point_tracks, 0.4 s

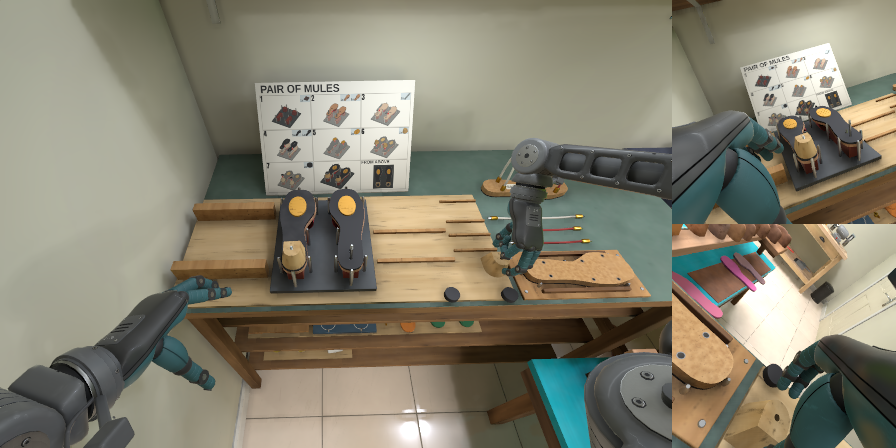R 382 73 696, -21 63 75, 3 77 -64, 58, tips 15 10 124, 24 83 125, 7 83 126, -10 40 66. L -166 150 417, 37 44 82, 2 87 -49, 96, tips 15 12 123, 21 -106 124, 4 -106 125, -13 -107 122. Head -46 50. Camera 1523, 0 -64 -77
0: (540.9, 221.6, 0.606)
1: (496.8, 241.0, 0.721)
2: (510.1, 270.0, 0.671)
3: (0.015, 0.010, 0.124)
4: (0.024, 0.083, 0.125)
5: (0.007, 0.083, 0.126)
6: (-0.010, 0.040, 0.066)
10: (133.2, 315.5, 0.319)
11: (205.6, 380.9, 0.389)
12: (220.0, 291.1, 0.445)
13: (0.015, 0.012, 0.123)
14: (0.021, -0.106, 0.124)
15: (0.004, -0.106, 0.125)
16: (-0.013, -0.107, 0.122)
head: (-0.810, 0.877)

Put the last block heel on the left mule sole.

0: (536.4, 227.5, 0.620)
1: (493.9, 245.6, 0.735)
2: (506.6, 274.2, 0.685)
4: (0.024, 0.084, 0.125)
10: (132.9, 315.7, 0.319)
11: (205.4, 381.0, 0.388)
12: (219.8, 291.2, 0.445)
head: (-0.808, 0.878)
